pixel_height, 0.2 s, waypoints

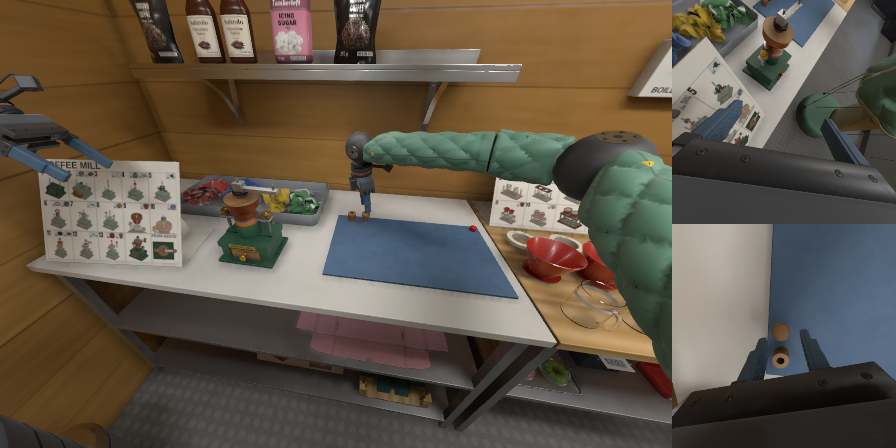R 108 407 693, 17 98 2, 16 0 -99, 44. L -524 175 450, 69 72 4, 21 -15 -96, 110. Camera 487, 0 58 82, 100 0 0

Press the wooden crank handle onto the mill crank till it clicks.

R365204079500498500500 L084167311
